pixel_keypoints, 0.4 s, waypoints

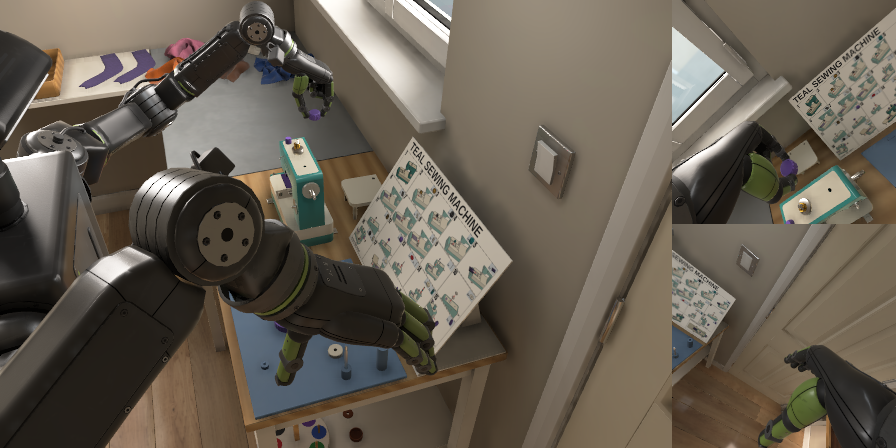R 12 119 509, 1 76 64, 96 -20 22, 96, tips 15 -12 123, 21 106 124, 4 106 125, -13 107 122, -28 104 102. L -44 -242 1217, 1 76 64, -97 16 -17, 11, tips 15 -27 124, 16 -61 125, 6 -45 63, -10 -43 56, -22 -41 51. Base. Camera 930, -1 -77 -64

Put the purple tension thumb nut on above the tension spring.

R512551501450720501572672500 L458278554457353551465351550t502482495i503517494m500500500r500500500l501501500 B500500500
